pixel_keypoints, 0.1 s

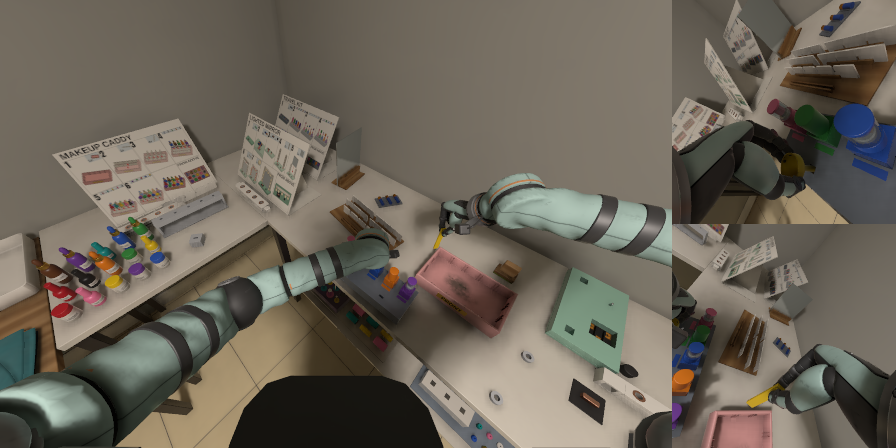R 267 15 556, 0 68 73, -18 -72 67, 0, tips 13 31 104, 14 44 106, 5 37 54. L 38 123 680, -6 75 66, 43 62 -66, 28, tips 13 -18 105, 20 -59 105, 5 -59 106. Base. Head 0 45. Camera 672, 0 -68 -74

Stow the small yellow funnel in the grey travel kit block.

R626451500608512500604503500t502508497i502492497m500500500 L522517502516565508511553492t500492498i500502499m500505499 B500500500
